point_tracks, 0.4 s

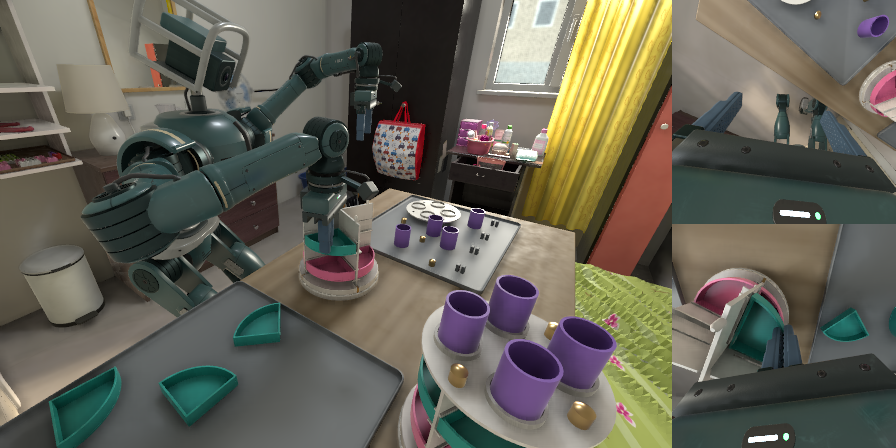R -19 42 595, -1 89 46, -32 43 -84, 3. L 87 -283 932, -2 89 46, -27 43 -86, 110. Base. Camera 1240, 2 -89 -46
0: (325.0, 186.9, 0.541)
1: (327.2, 241.5, 0.605)
2: (323.1, 247.2, 0.586)
10: (365.5, 89.1, 0.878)
11: (358.9, 135.4, 0.876)
12: (366.7, 128.0, 0.988)
base: (0.000, 0.000, 0.000)

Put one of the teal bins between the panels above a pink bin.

0: (324.9, 187.0, 0.541)
1: (328.4, 239.7, 0.612)
2: (321.6, 249.2, 0.579)
10: (365.5, 89.2, 0.878)
11: (358.9, 135.5, 0.877)
12: (366.8, 128.1, 0.988)
